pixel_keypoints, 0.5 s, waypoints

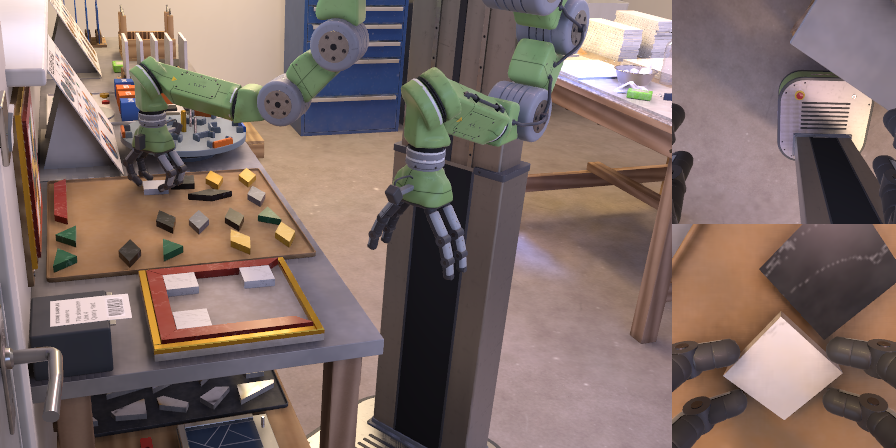R -414 -86 1827, -5 92 40, 87 23 -43, 50, tips 19 -33 132, 18 33 132, -18 33 132, -18 -33 132. L 129 46 1277, -5 92 40, -76 -29 59, 126, tips 18 74 147, 18 -74 147, -18 -74 147, -18 74 147. Base. Camera 682, 5 -92 -40

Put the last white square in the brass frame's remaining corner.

R318369500311439499330448501t500501500i500490499m500491499r500510499 L585437500543521500617563500 B500500500
